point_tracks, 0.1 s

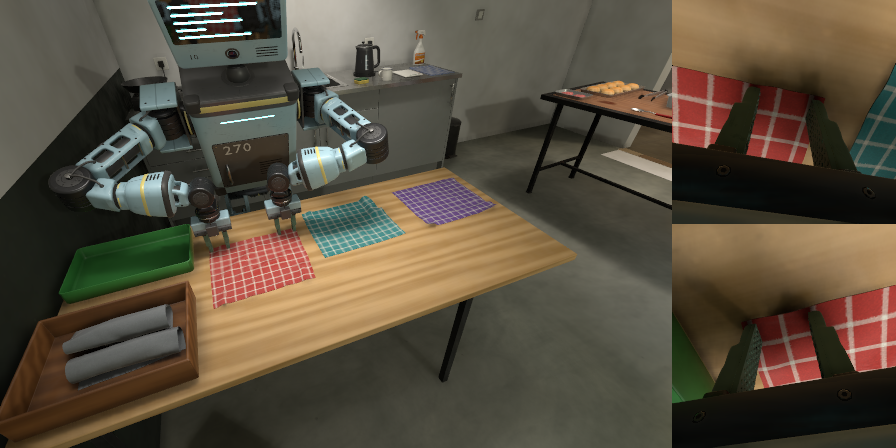R -384 73 1058, 2 79 62, 94 -22 25, 42. L -173 18 1119, 2 77 63, 94 -24 26, 42. Base. Camera 681, -4 -81 -59
0: (208.6, 216.0, 0.984)
1: (208.5, 247.4, 1.050)
2: (227.9, 242.8, 1.066)
10: (281.1, 199.9, 1.043)
11: (293.9, 226.0, 1.127)
12: (276.6, 230.3, 1.111)
base: (0.000, 0.000, 0.000)

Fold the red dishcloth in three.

0: (208.6, 217.2, 0.986)
1: (209.0, 248.3, 1.053)
2: (227.4, 244.0, 1.068)
10: (281.2, 201.0, 1.045)
11: (293.6, 227.0, 1.129)
12: (277.2, 231.1, 1.114)
